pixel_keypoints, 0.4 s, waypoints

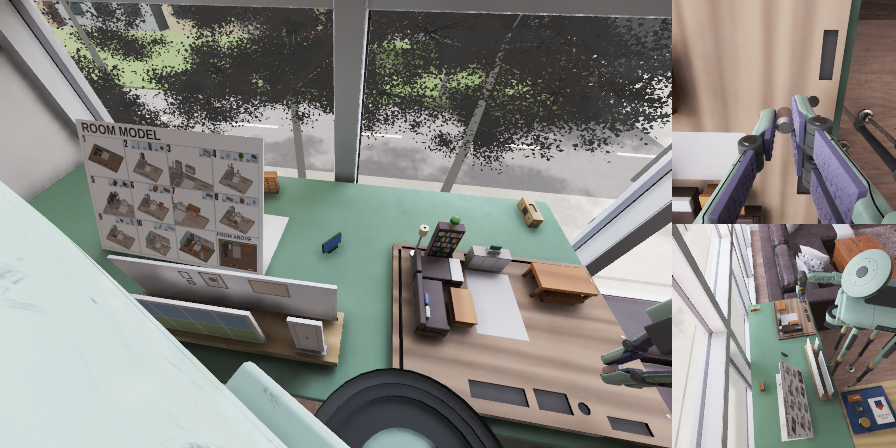R 406 204 360, 1 67 75, -14 74 -66, 14. Base. Head 34 48. Camera 515, 0 -67 -74

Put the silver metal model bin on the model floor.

R853744528765754509772780534 B500500500 E499500
